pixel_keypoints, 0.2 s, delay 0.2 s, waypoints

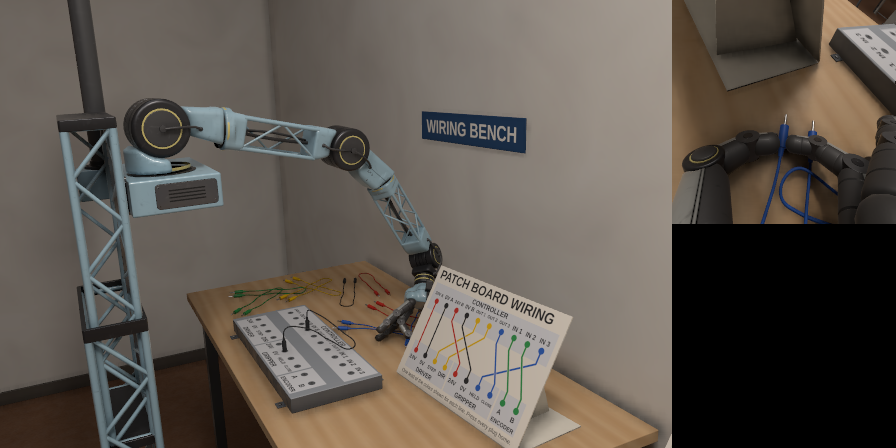R 243 335 1735, -13 83 -54, -99 -12 5, 6, tips 0 -17 156, 30 120 161, 0 12 157, -30 119 162. Base. Camera 765, -5 -97 -24

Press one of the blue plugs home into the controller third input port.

R585616499587674500580672500t500511495i500488509m500485493r500490507 B500500501
